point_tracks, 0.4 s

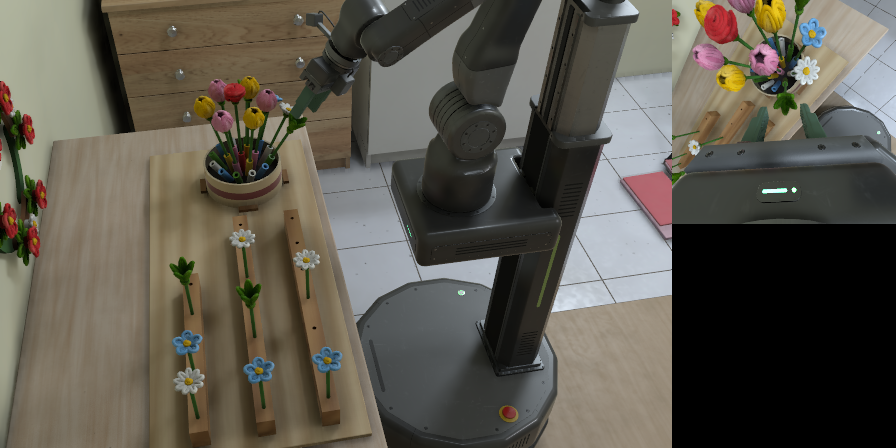R -58 -224 1415, -50 60 62, 55 -34 76, 46. Base. Camera 1030, 0 -72 -69
0: (336.0, 60.8, 1.340)
1: (294.8, 110.7, 1.389)
2: (314.7, 103.2, 1.440)
base: (0.000, 0.000, 0.000)

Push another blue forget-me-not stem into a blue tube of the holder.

0: (324.6, 66.5, 1.280)
1: (287.5, 125.7, 1.323)
2: (305.3, 110.5, 1.383)
